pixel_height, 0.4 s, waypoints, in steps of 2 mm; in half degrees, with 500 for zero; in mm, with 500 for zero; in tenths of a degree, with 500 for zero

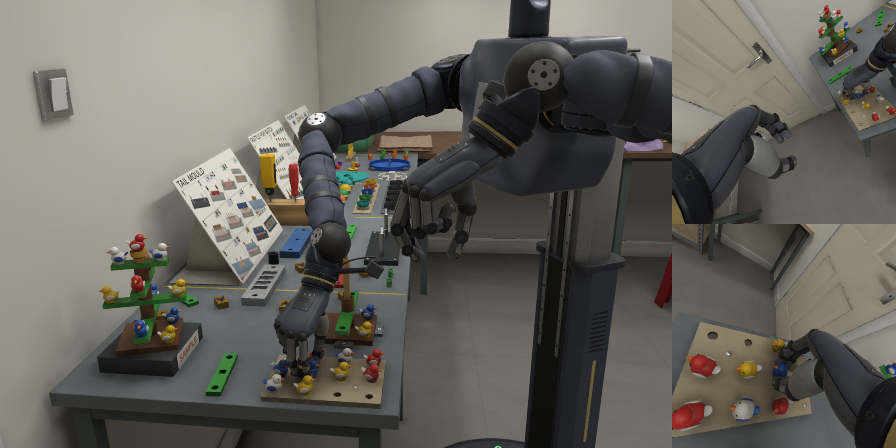R -64 545 868, 1 100 0, -54 0 -84, 16, tips 15 30 124, 23 61 126, 7 61 125, -10 40 58, -21 40 53. L 111 242 640, 0 100 0, 100 0 1, 28, tips 14 -25 125, 23 -68 125, 6 -68 125, -10 -40 66, -21 -39 60. Base. Camera 1374, -1 31 95, 100 3 0

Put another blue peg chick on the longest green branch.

R307340438500485500485t500511497i499495499m499494498r499501498l500502498 L434247566500500500501t500500500i501500501m500501500r500500500l499500499 B500500500
